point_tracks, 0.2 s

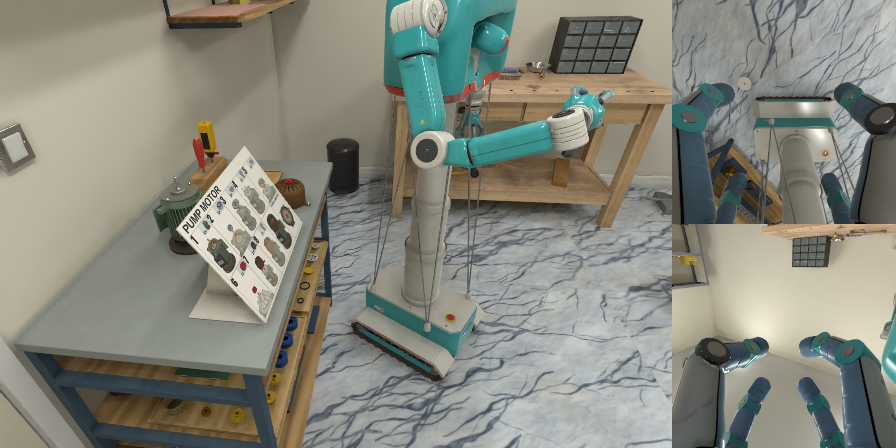R 608 -290 938, 63 -46 63, -57 -82 -2, 38, tips 0 -26 123, 25 0 123, 0 26 123, -26 0 123. L 601 -388 1797, 3 83 55, 99 -9 7, 104, tips 0 59 123, 58 0 123, 0 -58 123, -59 0 123. Base. Camera 1528, -3 -83 -56
0: (577.1, 116.3, 0.863)
1: (596.1, 111.9, 0.939)
2: (582.5, 91.8, 0.938)
3: (0.000, -0.026, 0.123)
4: (0.025, 0.000, 0.123)
5: (0.000, 0.026, 0.123)
6: (-0.026, 0.000, 0.123)
10: (470.5, 112.3, 1.731)
11: (479.4, 137.2, 1.802)
12: (453.2, 139.1, 1.793)
13: (0.000, 0.059, 0.123)
14: (0.058, 0.000, 0.123)
15: (0.000, -0.058, 0.123)
16: (-0.059, 0.000, 0.123)
base: (0.000, 0.000, 0.000)

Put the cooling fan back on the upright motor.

0: (577.2, 116.4, 0.863)
1: (596.2, 112.1, 0.939)
2: (582.6, 91.9, 0.938)
4: (0.026, 0.000, 0.123)
10: (470.8, 112.3, 1.731)
11: (479.8, 137.2, 1.802)
12: (453.6, 139.1, 1.793)
15: (0.000, -0.058, 0.124)
16: (-0.059, 0.000, 0.124)
base: (0.003, 0.002, 0.105)
